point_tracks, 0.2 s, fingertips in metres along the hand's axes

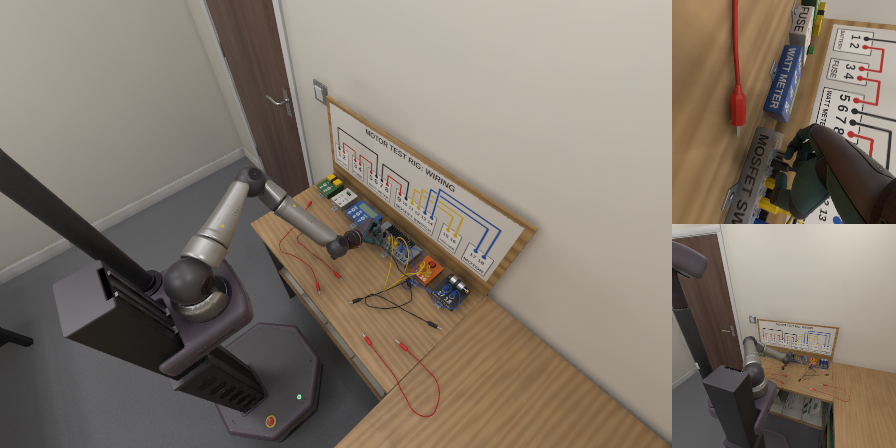R 181 46 1185, 89 26 37, -1 -80 60, 10, tips 18 29 107, 17 65 108, 6 43 74, -10 40 65, -21 39 59. Base. Camera 1862, -7 -60 -80
0: (354.7, 226.9, 1.141)
1: (382.0, 238.0, 1.176)
2: (381.2, 231.6, 1.194)
3 thumb: (0.018, 0.029, 0.107)
4 index: (0.017, 0.065, 0.108)
5 middle: (0.006, 0.043, 0.074)
6 ring: (-0.010, 0.040, 0.065)
7 little: (-0.021, 0.039, 0.059)
base: (0.000, 0.000, 0.000)

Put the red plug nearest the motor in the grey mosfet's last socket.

0: (352.9, 233.2, 1.088)
1: (376.6, 248.2, 1.142)
2: (375.9, 241.4, 1.160)
3 thumb: (0.017, 0.028, 0.106)
4 index: (0.017, 0.065, 0.107)
5 middle: (0.006, 0.044, 0.073)
6 ring: (-0.010, 0.040, 0.066)
7 little: (-0.021, 0.040, 0.059)
